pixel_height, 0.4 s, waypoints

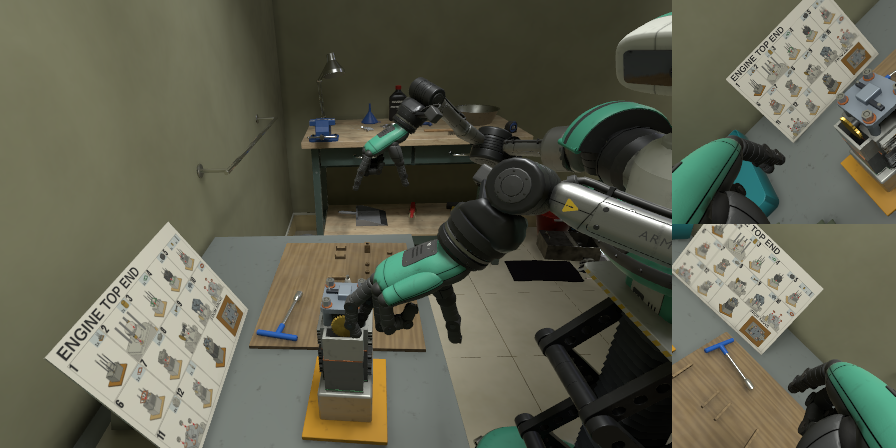R 91 325 858, 0 100 0, -99 0 -13, 72, tips 15 -12 123, 15 105 124, 7 43 74, -10 40 66, -22 39 60. L 71 332 371, 1 100 0, 97 -1 -22, 96, tips 16 12 123, 23 -106 124, 6 -106 125, -10 -40 66, -21 -39 59. Base. Camera 646, -2 44 90, 100 4 0

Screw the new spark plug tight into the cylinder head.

done
